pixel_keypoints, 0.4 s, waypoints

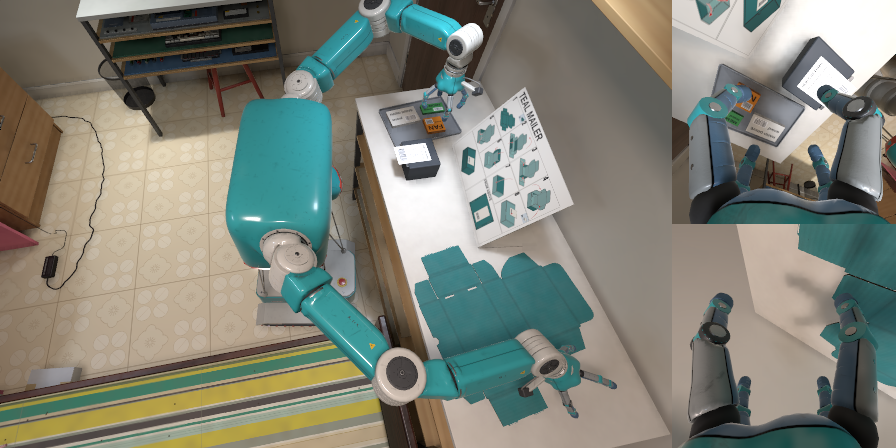R 554 364 799, 70 49 51, 27 -85 44, 126, tips 0 -73 123, 72 0 123, 0 72 123, -72 0 123. L 334 -373 1071, 1 46 89, 0 89 -46, 92, tips 0 53 123, 52 0 123, 0 -52 123, -52 0 123. Base. Camera 1014, -1 -46 -89

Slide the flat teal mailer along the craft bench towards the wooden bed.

R721727497743800491742700490t500500500i500500500m500500500r500500500 L616273500t500500501i501500500m500499500r499500500 B500500500
